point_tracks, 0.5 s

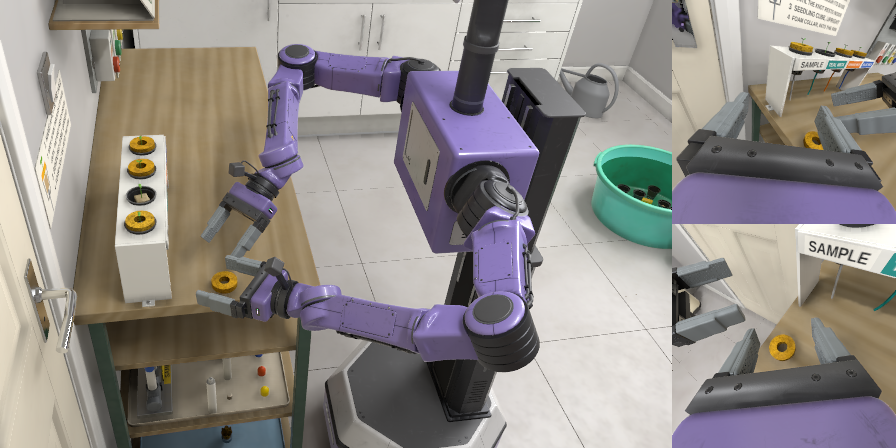R -227 41 1302, -55 82 -16, -79 -44 44, 73. L -218 104 1203, -93 -21 31, 38 -56 74, 94. Base. Camera 961, 8 -77 -63
0: (255.8, 194.6, 1.321)
1: (238.6, 254.1, 1.281)
2: (205.5, 233.0, 1.322)
10: (275.5, 294.9, 1.165)
11: (232.4, 260.7, 1.245)
12: (201.0, 299.2, 1.161)
base: (0.000, 0.000, 0.000)

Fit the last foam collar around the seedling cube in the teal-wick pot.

0: (258.5, 200.3, 1.319)
1: (243.8, 260.5, 1.279)
2: (209.0, 240.3, 1.318)
10: (275.5, 294.8, 1.166)
11: (232.4, 260.5, 1.245)
12: (201.0, 299.0, 1.161)
